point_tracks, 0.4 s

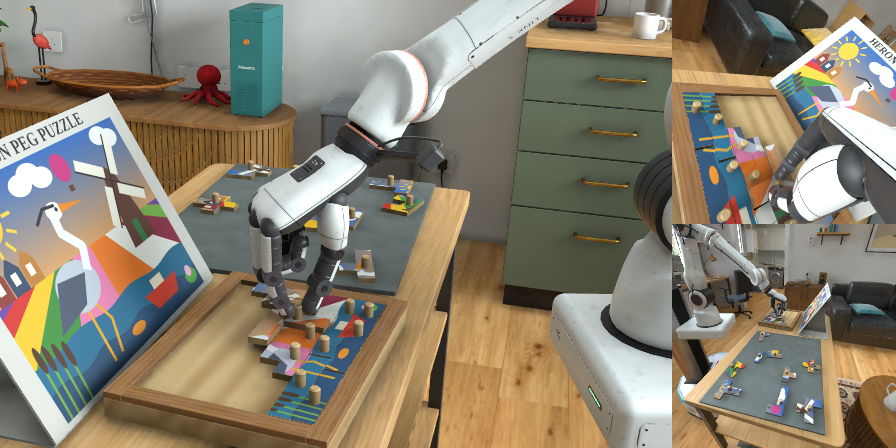R -47 96 1049, -4 93 36, -93 10 -35, 0, tips 22 52 177, 23 81 179, 9 62 96, -14 59 85, -30 57 77. Base. Camera 1301, 3 -93 -37
0: (299.1, 209.5, 1.006)
1: (304.4, 299.8, 1.053)
2: (289.0, 301.9, 1.046)
3: (0.022, 0.052, 0.177)
4: (0.023, 0.081, 0.179)
5: (0.009, 0.062, 0.096)
6: (-0.014, 0.059, 0.085)
7: (-0.030, 0.057, 0.077)
base: (0.000, 0.000, 0.000)

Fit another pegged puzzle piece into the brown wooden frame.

0: (299.9, 214.5, 1.008)
1: (305.2, 304.5, 1.055)
2: (289.8, 306.6, 1.048)
3: (0.022, 0.056, 0.175)
4: (0.024, 0.076, 0.177)
6: (-0.015, 0.059, 0.085)
7: (-0.030, 0.057, 0.078)
